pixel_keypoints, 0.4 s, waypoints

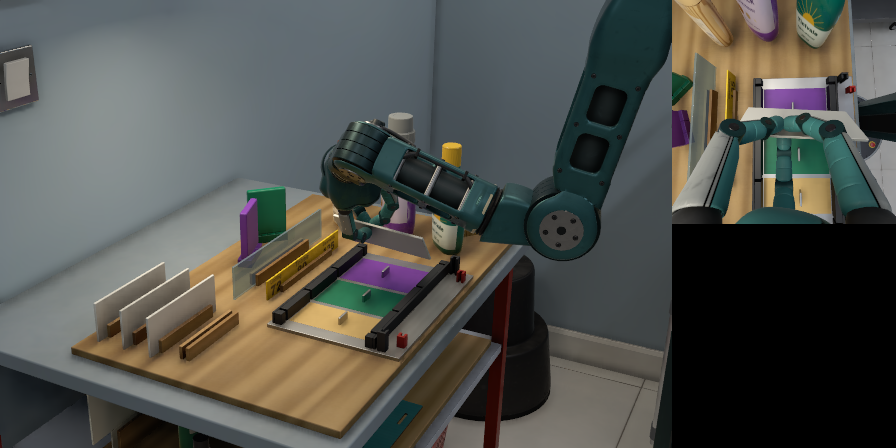R 50 1 1422, 23 58 78, 55 58 -60, 2, tips 0 -8 149, 6 4 149, -10 6 150. Base. Camera 1519, 0 -92 -38

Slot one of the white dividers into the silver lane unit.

R498412454496519434502526434t500510494i485492490m518489487 B500500500
